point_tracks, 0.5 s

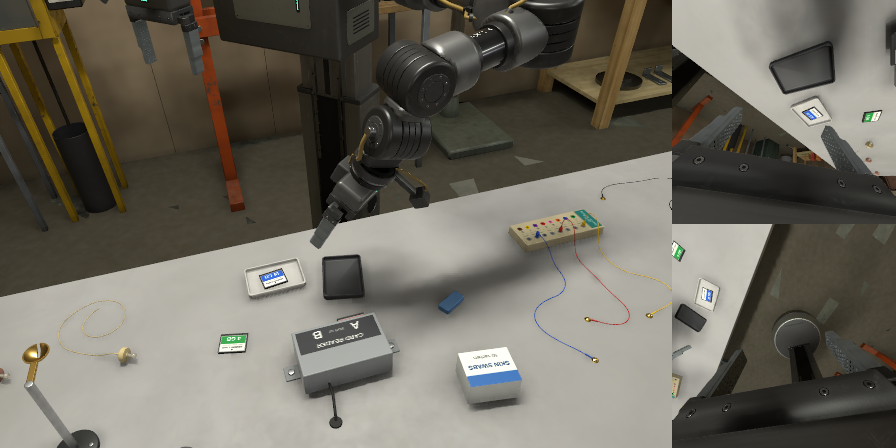R -286 -285 885, 5 78 62, -84 -30 45, 110. L 3 -6 839, -38 56 74, -52 53 -67, 110. Camera 624, -5 -78 -62
0: (152.7, -13.6, 0.810)
1: (198.2, 66.0, 0.855)
2: (146.7, 54.5, 0.914)
10: (367.6, 173.3, 0.751)
11: (315.4, 240.7, 0.796)
12: (356.2, 199.7, 0.883)

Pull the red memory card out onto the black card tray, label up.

0: (152.9, -13.8, 0.810)
1: (198.5, 65.7, 0.855)
2: (146.9, 54.3, 0.914)
10: (334.7, 170.5, 0.722)
11: (287.6, 240.1, 0.777)
12: (357.7, 216.9, 0.836)
